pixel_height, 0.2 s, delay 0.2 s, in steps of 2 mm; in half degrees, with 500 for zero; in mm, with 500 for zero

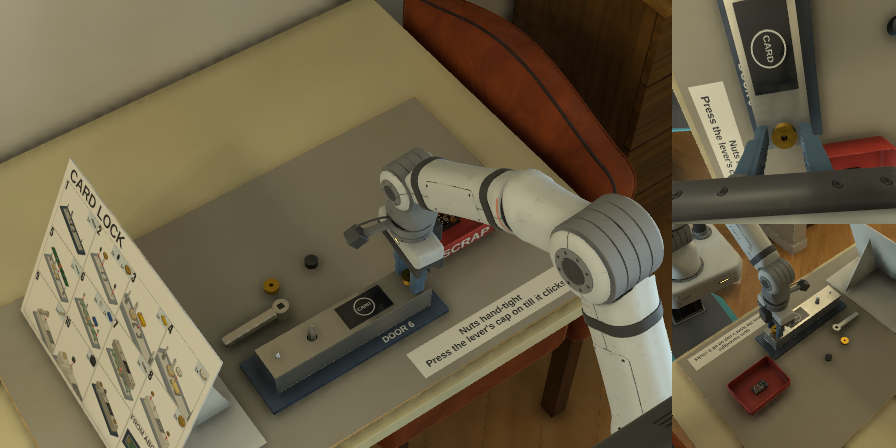R 67 1388 982, 1 100 -1, -47 1 88, 33. Camera 2261, -3 79 62, 100 3 0

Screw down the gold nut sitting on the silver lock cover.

R409274437499386501500
